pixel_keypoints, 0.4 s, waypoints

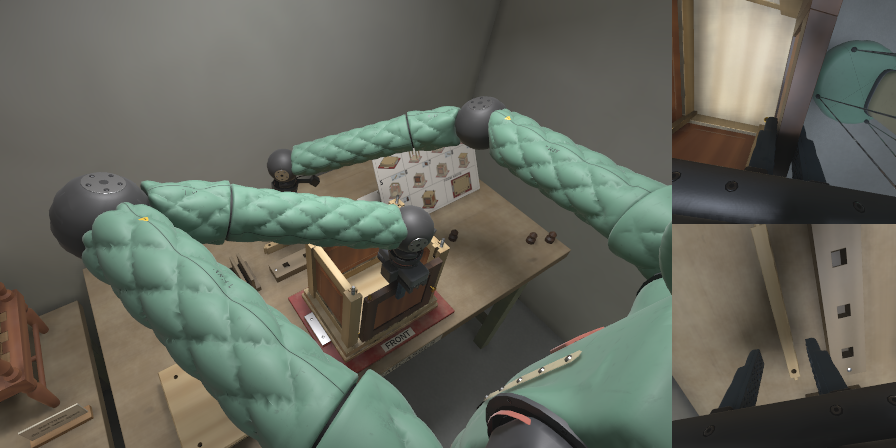R -141 -16 1211, -1 67 74, 52 64 -57, 46. L 138 149 905, -1 67 74, 53 63 -57, 16. Base. Camera 998, 1 -67 -74

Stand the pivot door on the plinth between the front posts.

R450448500 L563543508559596512553586502 B500501500
